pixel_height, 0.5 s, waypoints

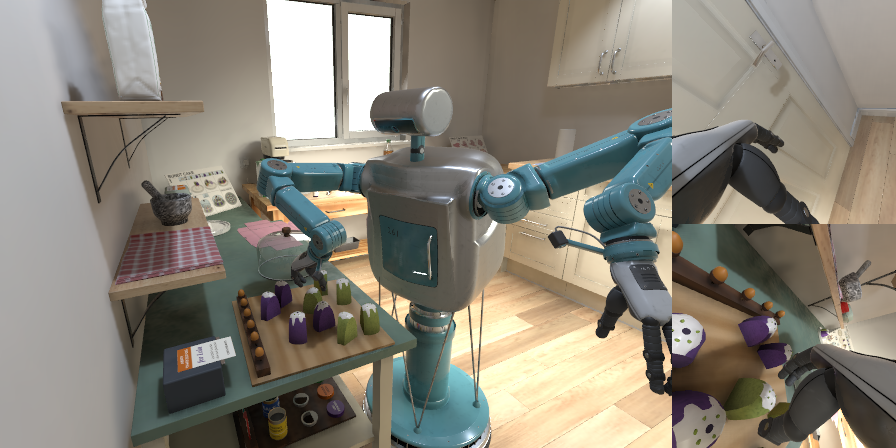R -80 460 894, 21 91 35, -85 0 52, 59, tips 15 10 124, 24 84 126, 7 84 126. L 425 346 425, 0 100 0, 6 0 100, 96, tips 15 12 123, 21 -106 124, 4 -106 125. Base. Camera 556, -1 30 95, 100 2 0

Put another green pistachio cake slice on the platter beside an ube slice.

R312297052500500500487t500507500i500493500m500492500 L628354210 B500500500
